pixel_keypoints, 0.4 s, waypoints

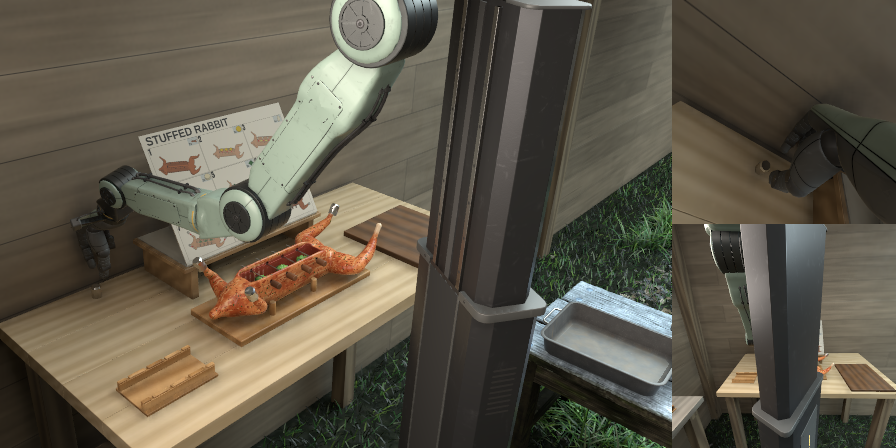R -534 95 1499, -5 90 44, -68 -35 64, 20, tips 19 29 149, 20 83 150, 8 53 90, -14 49 79. Base. Camera 839, 4 -90 -44

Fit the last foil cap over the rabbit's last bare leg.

R255525513265601512256588514t500500500i500500500m500500500r500500500
